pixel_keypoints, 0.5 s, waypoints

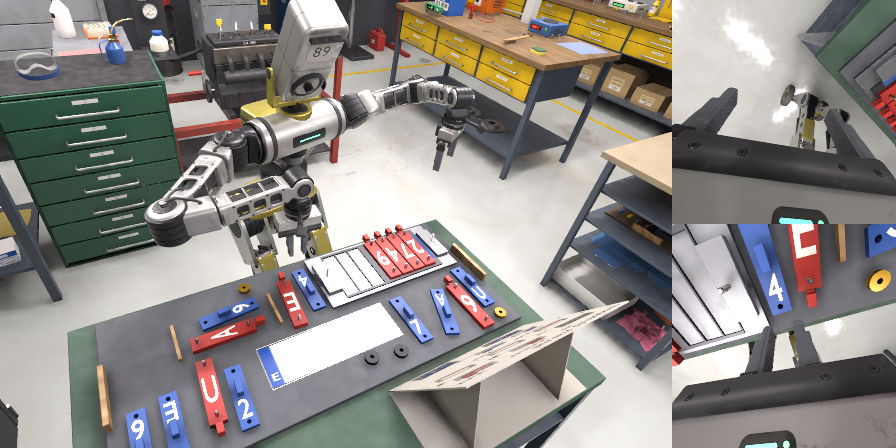R -102 67 1098, -7 77 63, -92 20 -35, 25. L 352 -210 1363, -7 77 63, -55 50 -67, 110. Base. Camera 860, 7 -77 -63

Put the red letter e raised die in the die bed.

R444503494452553494436558494 L615352500598415500613391500 B500500500
